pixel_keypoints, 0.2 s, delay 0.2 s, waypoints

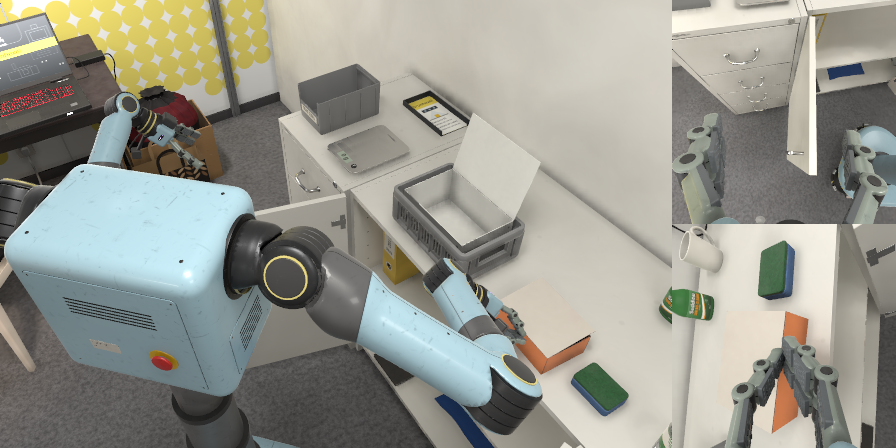R 384 231 1206, 75 54 38, -61 79 10, 0. L -372 -193 1556, 66 40 63, 27 66 -70, 104. Camera 1987, -4 -71 -71

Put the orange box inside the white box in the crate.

R638646498684673495676687498 L325359500
